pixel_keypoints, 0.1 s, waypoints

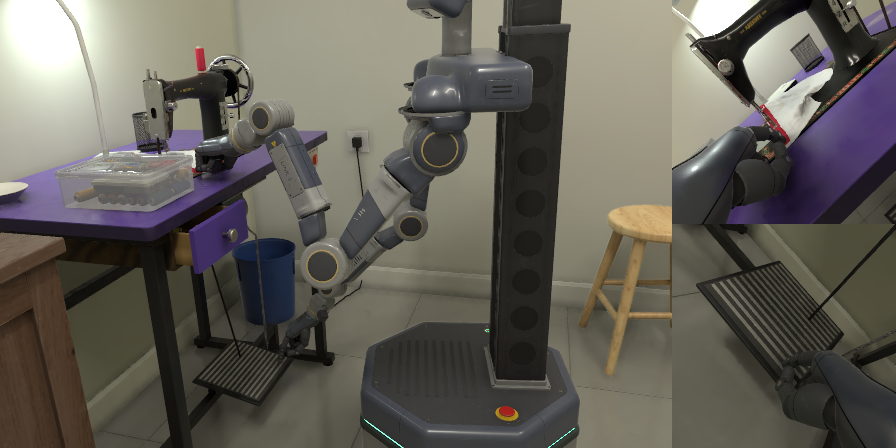R -101 389 1777, 11 94 31, -99 9 6, 0, tips 33 78 95, 29 110 122, 5 40 64, -10 38 58, -22 38 54. L -263 -91 1311, -27 83 48, 81 47 -35, 0, tips 33 -78 95, 29 -109 121, 5 -40 64, -10 -37 59, -22 -37 54. Base. Camera 1067, -5 -95 -32

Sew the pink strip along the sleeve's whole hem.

R459646503469699502464699503t500500501i502511494m500499500r500500500l500500500 L386363503379440502372434502t500499500i499502501m500500500r500500500l500500500 B500500500
